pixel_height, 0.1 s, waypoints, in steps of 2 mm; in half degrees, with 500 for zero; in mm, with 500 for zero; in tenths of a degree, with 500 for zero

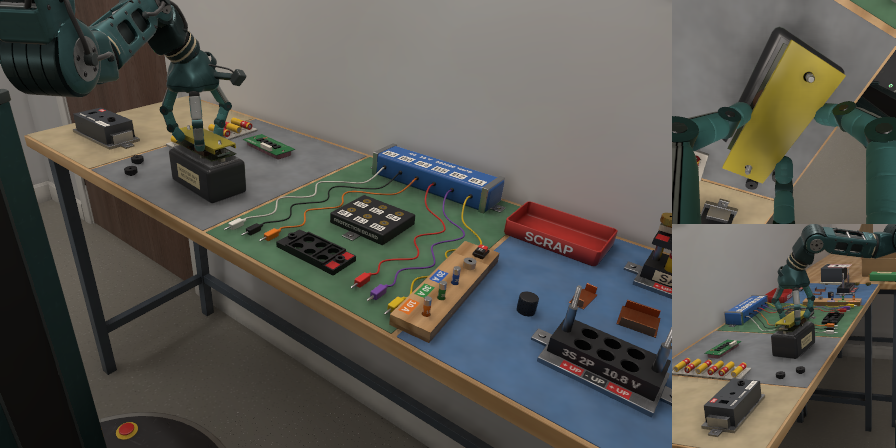R -254 362 971, 0 100 0, -71 0 -70, 63, tips 0 -41 153, 34 20 152, -34 19 152. Base. Camera 1272, 1 49 87, 100 -2 0

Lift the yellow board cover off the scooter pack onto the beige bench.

R197130460500500500485t500507498i496496499m504496499 B500500500
